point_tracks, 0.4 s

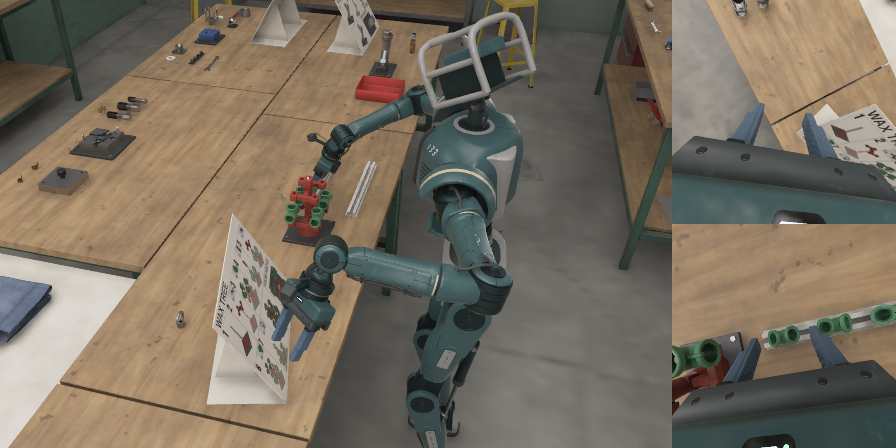R -75 -146 2194, -46 64 62, 26 -57 78, 69. L -96 237 1267, -42 87 27, -60 -49 64, 54. Base. Camera 1283, 1 -80 -60
0: (328.9, 155.0, 2.119)
1: (309.0, 186.9, 2.159)
2: (316.6, 173.4, 2.228)
10: (310.9, 292.6, 1.235)
11: (275.7, 332.6, 1.291)
12: (296.6, 355.7, 1.244)
base: (0.000, 0.000, 0.000)

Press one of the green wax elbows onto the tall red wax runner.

0: (326.5, 164.3, 2.137)
1: (306.5, 195.5, 2.176)
2: (313.9, 181.9, 2.246)
10: (310.9, 292.6, 1.234)
11: (275.7, 332.6, 1.291)
12: (296.6, 355.7, 1.244)
